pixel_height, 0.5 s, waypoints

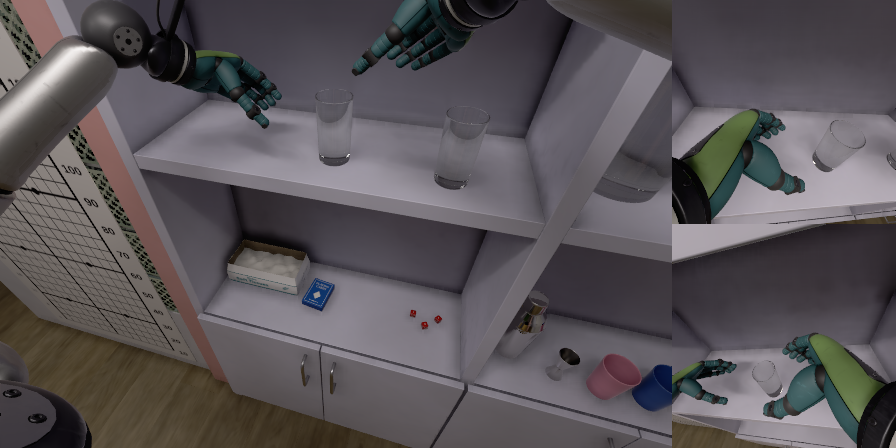R 54 136 476, -65 68 33, 45 0 89, 83, tips 15 -2 124, 21 96 126, 4 96 125, -12 97 121, -28 97 106. L -115 242 560, 69 73 -4, -5 0 -100, 84, tips 15 3 125, 21 -96 125, 4 -96 125, -13 -96 122, -28 -96 106. Camera 858, 0 67 74, 100 0 0

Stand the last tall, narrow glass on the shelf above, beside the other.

R377053723500500500501t500500500i500501500m501501500r500501500 L266106616t500500500i500500500m500500500r500500500l500500500
